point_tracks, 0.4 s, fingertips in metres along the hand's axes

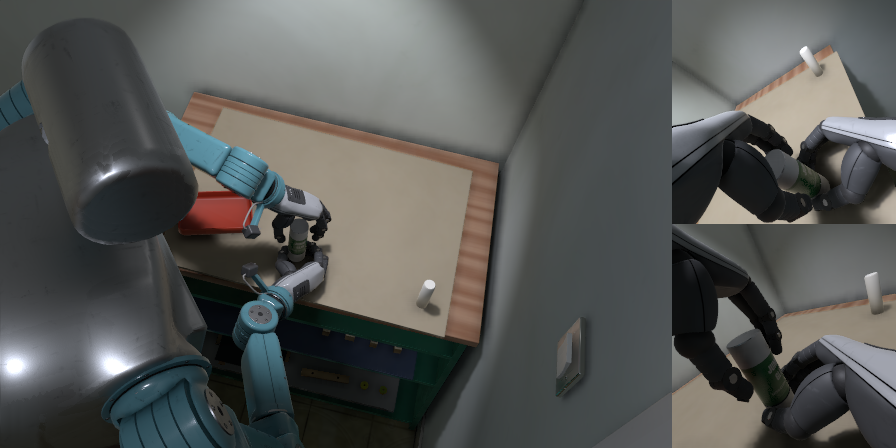R -76 50 1371, -21 -53 82, 98 -9 19, 27, tips 15 26 124, 21 67 125, 4 69 124. L -70 19 1328, -11 55 83, -96 15 -22, 49, tips 16 -14 124, 24 -78 126, 6 -78 125. Base. Camera 1201, 10 -55 -83
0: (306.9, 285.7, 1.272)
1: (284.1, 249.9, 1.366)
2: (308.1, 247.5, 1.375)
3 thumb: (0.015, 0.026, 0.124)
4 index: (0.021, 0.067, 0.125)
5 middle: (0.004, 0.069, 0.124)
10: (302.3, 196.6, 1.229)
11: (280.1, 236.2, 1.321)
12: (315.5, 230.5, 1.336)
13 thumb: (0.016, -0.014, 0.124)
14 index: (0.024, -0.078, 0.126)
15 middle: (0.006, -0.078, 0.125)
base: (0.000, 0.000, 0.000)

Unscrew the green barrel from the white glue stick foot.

0: (324.0, 281.4, 1.280)
1: (289.1, 251.5, 1.366)
2: (304.3, 245.8, 1.376)
3 thumb: (0.018, 0.058, 0.112)
4 index: (0.020, 0.047, 0.118)
5 middle: (0.004, 0.058, 0.121)
10: (301.6, 196.7, 1.229)
11: (282.8, 224.3, 1.336)
12: (312.4, 242.7, 1.320)
13 thumb: (0.015, -0.015, 0.124)
15 middle: (0.006, -0.077, 0.125)
